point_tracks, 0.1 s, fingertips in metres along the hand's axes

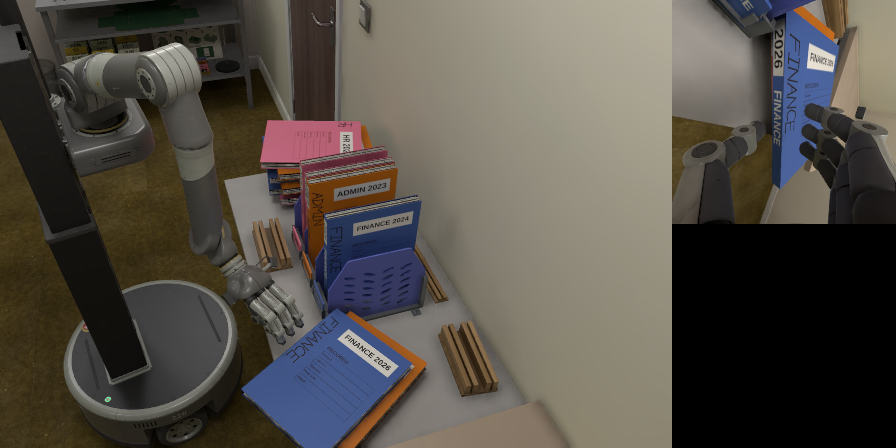R -130 251 1332, 60 80 8, 47 -26 -84, 49, tips 0 -37 176, 30 35 178, 0 35 179, -30 35 179. Base. Camera 1181, 1 -74 -67
0: (249.8, 288.5, 1.322)
1: (274.9, 329.7, 1.361)
2: (286.1, 326.6, 1.303)
3 thumb: (0.000, -0.037, 0.176)
4 index: (0.030, 0.035, 0.178)
5 middle: (0.000, 0.035, 0.179)
6 ring: (-0.030, 0.035, 0.179)
base: (0.000, 0.000, 0.000)

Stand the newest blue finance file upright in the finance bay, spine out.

0: (256.0, 297.9, 1.338)
1: (280.4, 340.5, 1.366)
2: (290.9, 336.1, 1.309)
5 middle: (0.000, 0.035, 0.178)
